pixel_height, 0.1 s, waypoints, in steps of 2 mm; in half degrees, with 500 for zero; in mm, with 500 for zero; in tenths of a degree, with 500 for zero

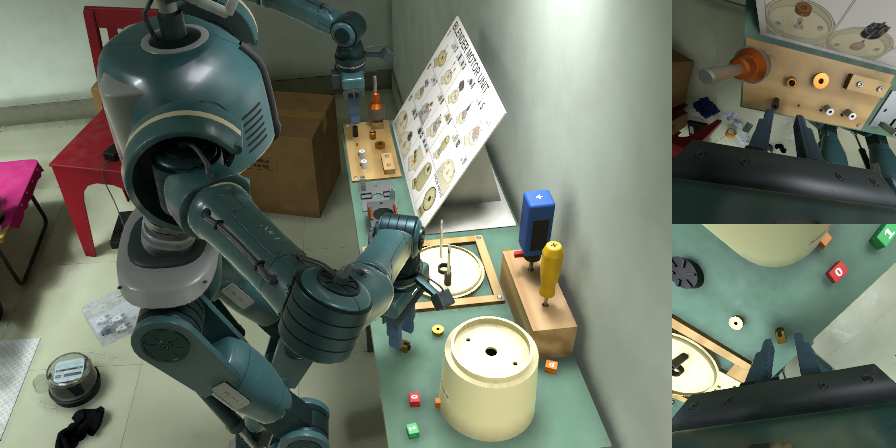R 44 890 802, 0 100 0, -54 0 -84, 30. L -19 859 1452, 0 100 1, 6 1 -100, 29. Base. Camera 1734, -4 63 77, 100 7 0

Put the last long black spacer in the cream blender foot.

R401331422500498500500 L352115432500499500500 B500500500
